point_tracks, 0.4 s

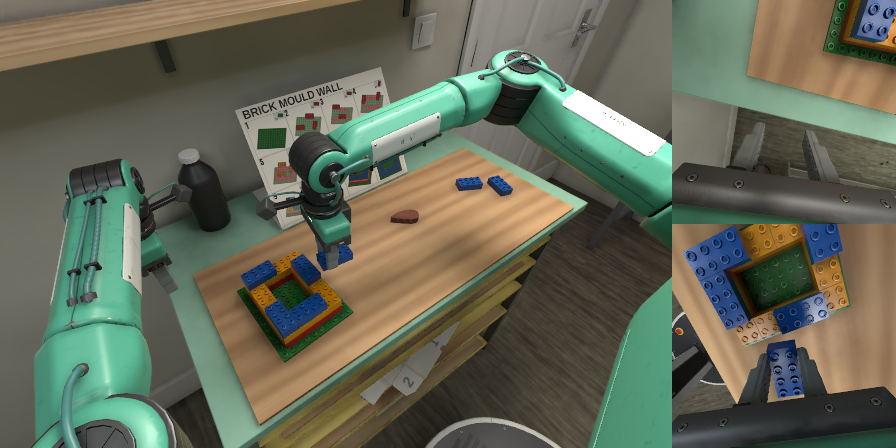R -16 60 634, 4 72 69, -44 -61 66, 30. L -316 98 620, 4 72 70, 62 53 -58, 44. Camera 600, -4 -72 -70
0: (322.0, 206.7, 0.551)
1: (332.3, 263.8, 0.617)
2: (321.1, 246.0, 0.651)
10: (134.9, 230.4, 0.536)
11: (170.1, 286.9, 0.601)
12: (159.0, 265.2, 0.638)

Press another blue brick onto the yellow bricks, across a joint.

0: (278.2, 201.3, 0.568)
1: (292.9, 254.6, 0.640)
2: (283.3, 242.0, 0.664)
10: (134.8, 230.5, 0.536)
11: (170.0, 287.0, 0.601)
12: (158.9, 265.2, 0.638)
